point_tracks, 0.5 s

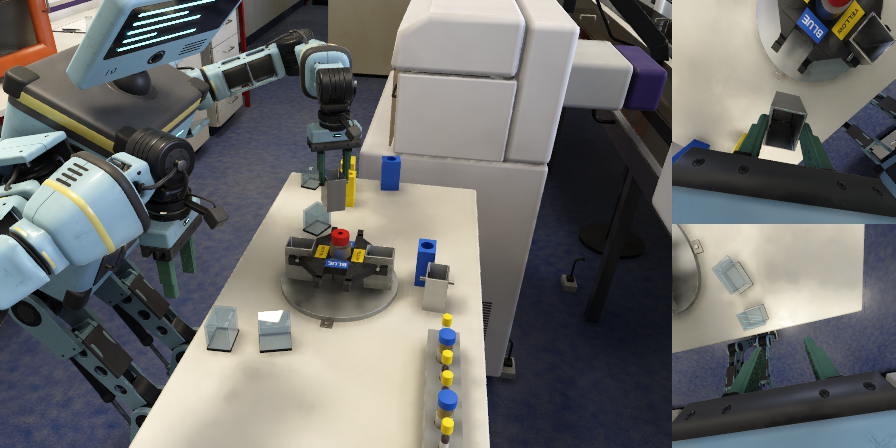R -246 84 879, -2 85 52, -19 51 -84, 55. L -5 -108 1255, -1 86 52, -97 13 -22, 43. Base. Camera 727, 1 -86 -52
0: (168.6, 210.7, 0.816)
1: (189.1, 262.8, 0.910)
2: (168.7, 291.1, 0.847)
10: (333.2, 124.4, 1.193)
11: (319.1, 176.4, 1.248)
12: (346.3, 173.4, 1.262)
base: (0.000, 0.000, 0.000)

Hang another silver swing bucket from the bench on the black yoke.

0: (168.5, 210.8, 0.816)
1: (189.0, 262.9, 0.910)
2: (168.5, 291.2, 0.847)
10: (344.6, 134.6, 1.127)
11: (331.4, 186.8, 1.190)
12: (356.2, 188.0, 1.186)
